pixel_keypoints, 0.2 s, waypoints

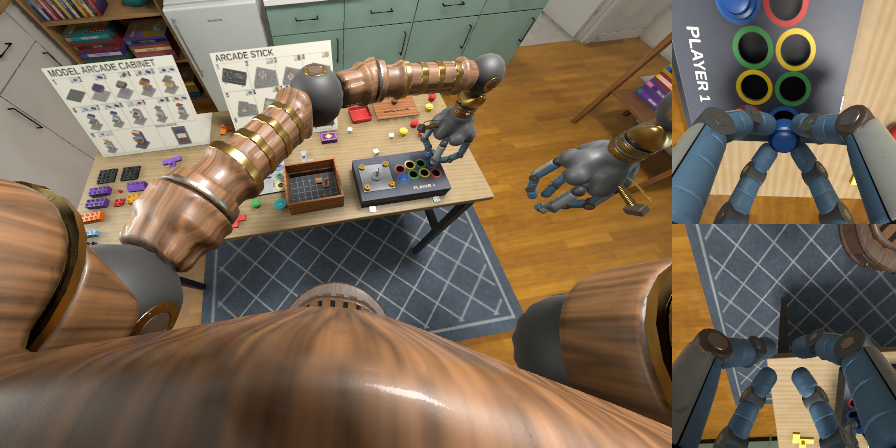R 557 -67 597, 1 41 91, -77 -58 26, 30, tips 0 -25 178, 25 0 179, 0 25 179, -24 0 178. L 357 -242 793, 1 41 91, -84 -49 23, 28, tips 0 24 178, 24 0 178, 0 -24 178, -24 0 178. Base. Camera 1521, -1 -41 -91

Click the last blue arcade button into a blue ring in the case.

R753420500714468502698455498t500500500i500500500m500500500r500500500 L613361514594397510603403514t500493496i490501495m500510495r511500495 B500500500
